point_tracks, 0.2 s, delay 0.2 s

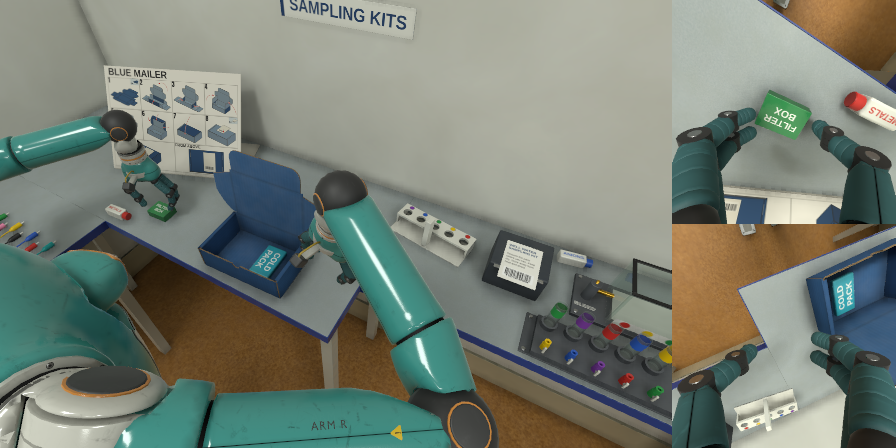R -16 76 711, -9 48 87, -68 -67 30, 59, tips 0 -39 145, 12 38 147, -12 37 146. L -483 -59 1003, 1 68 73, -100 -4 5, 62, tips 0 40 146, 12 -39 147, -12 -39 146. Base. Camera 724, -1 -69 -72
0: (332.2, 234.0, 0.607)
1: (340.9, 277.4, 0.699)
2: (313.0, 248.6, 0.723)
3: (0.000, -0.039, 0.145)
4: (0.012, 0.038, 0.147)
5: (-0.012, 0.037, 0.146)
10: (138.4, 166.0, 0.916)
11: (141.5, 200.8, 1.006)
12: (170.8, 201.9, 1.001)
13: (0.000, 0.040, 0.146)
14: (0.012, -0.039, 0.147)
15: (-0.012, -0.039, 0.146)
base: (0.000, 0.000, 0.000)

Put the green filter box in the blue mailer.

0: (332.1, 234.1, 0.607)
1: (340.9, 277.6, 0.699)
2: (312.8, 248.6, 0.723)
5: (-0.012, 0.038, 0.147)
10: (138.1, 163.8, 0.919)
11: (140.2, 202.0, 1.000)
12: (171.2, 199.4, 1.004)
